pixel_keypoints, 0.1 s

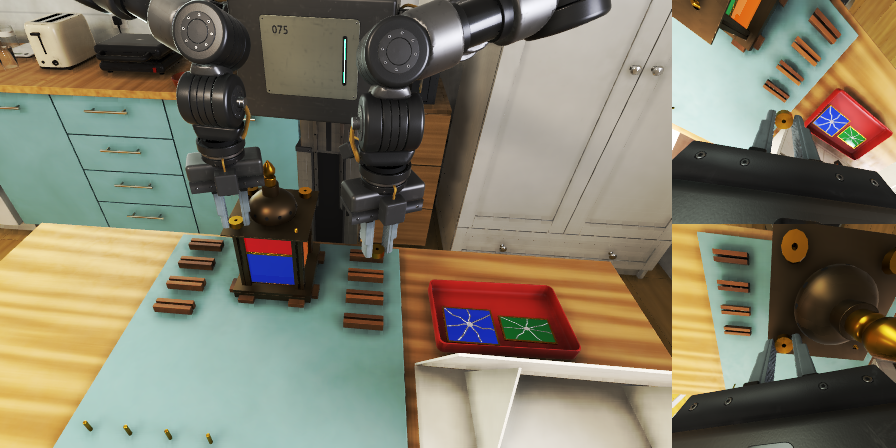R -172 -10 675, -1 78 63, 97 -14 18, 24. L 65 35 625, -1 78 62, 94 -20 26, 24. Base. Camera 610, 1 -78 -63

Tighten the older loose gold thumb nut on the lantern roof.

R388397501390488511409492489 L558405514555500510545505517 B500500500
